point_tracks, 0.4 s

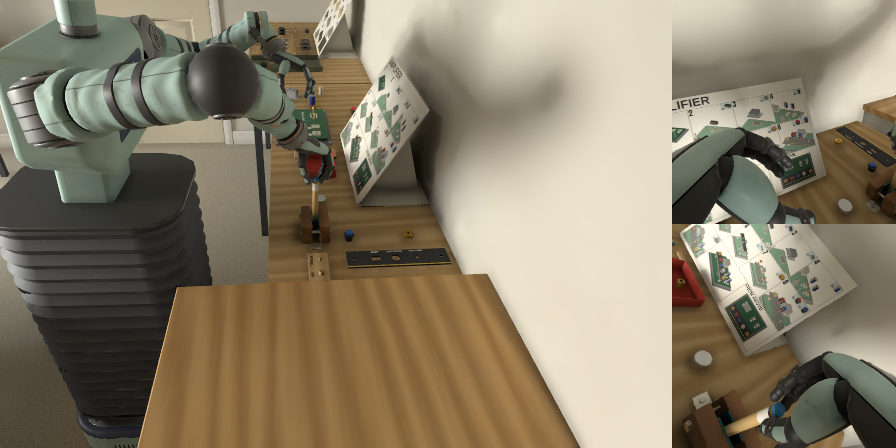R -48 -101 1020, -4 81 58, 91 -21 35, 16, tips 12 25 105, 20 54 105, 6 53 105. L -104 -336 1178, 2 100 -6, -100 2 -8, 44, tips 12 -11 105, 20 -68 106, 5 -68 106. Base. Camera 673, 3 -81 -59
0: (314.0, 126.7, 0.950)
1: (305.9, 178.8, 1.013)
2: (320.8, 175.9, 1.026)
3: (0.012, 0.025, 0.105)
4: (0.020, 0.054, 0.105)
5: (0.006, 0.053, 0.105)
10: (293.7, 45.9, 1.186)
11: (281.8, 91.6, 1.176)
12: (307.0, 91.7, 1.181)
13: (0.012, -0.011, 0.105)
14: (0.020, -0.068, 0.106)
15: (0.005, -0.068, 0.106)
base: (0.000, 0.000, 0.000)

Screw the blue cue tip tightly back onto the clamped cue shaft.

0: (314.8, 126.9, 0.948)
1: (308.0, 179.8, 1.010)
2: (320.8, 175.0, 1.028)
4: (0.020, 0.053, 0.105)
10: (293.7, 45.9, 1.186)
11: (281.9, 91.6, 1.176)
12: (307.1, 91.8, 1.181)
14: (0.020, -0.067, 0.106)
15: (0.005, -0.067, 0.106)
